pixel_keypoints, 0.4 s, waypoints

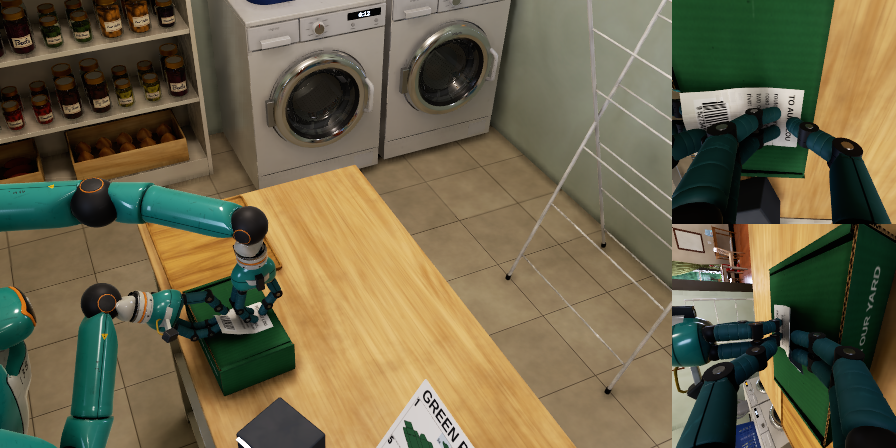R -236 186 1435, 82 18 55, -43 83 37, 15, tips 0 -16 146, 12 15 146, -12 16 147. L -162 180 1475, 0 76 65, 90 -29 34, 5, tips 0 11 143, 12 -11 145, -12 -11 145. Base. Camera 2044, 0 -76 -65

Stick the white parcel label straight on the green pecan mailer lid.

R306635492367634492361654492t500500500i500501500m500499500 L417572503428630503413637502t500501502i500500500m500500501 B500500500
